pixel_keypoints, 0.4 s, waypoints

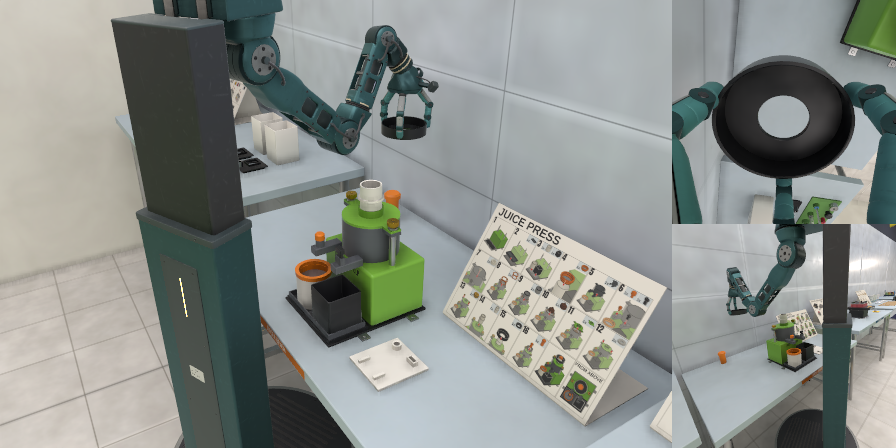R 186 -272 1569, 2 89 46, -97 13 -22, 117, tips 0 -67 153, 57 33 153, -58 34 154. Base. Camera 860, -2 -89 -46

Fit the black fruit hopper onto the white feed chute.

R567285498586347497545353498t500520500i472482499m528481499 B429501482
